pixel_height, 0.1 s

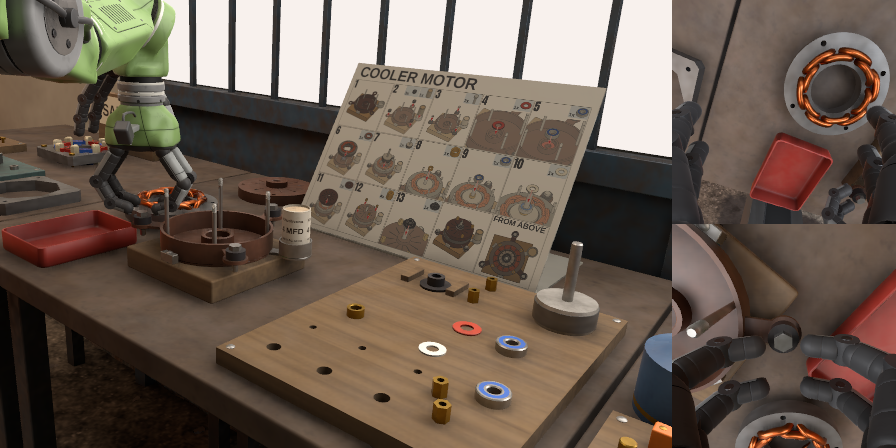R -249 262 840, 1 100 -1, -100 1 -2, 24, tips 18 -20 131, 18 20 131, -18 20 131, -18 -20 131. L -329 183 1017, 0 100 0, 96 0 -27, 126, tips 18 74 147, 18 -74 147, -18 -74 147, -18 74 147. Base. Camera 307, 2 30 95, 100 -6 0

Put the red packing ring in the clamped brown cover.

R144202058500500500507t500495500i500505500m500505500r500494500 L125130125 B500500500
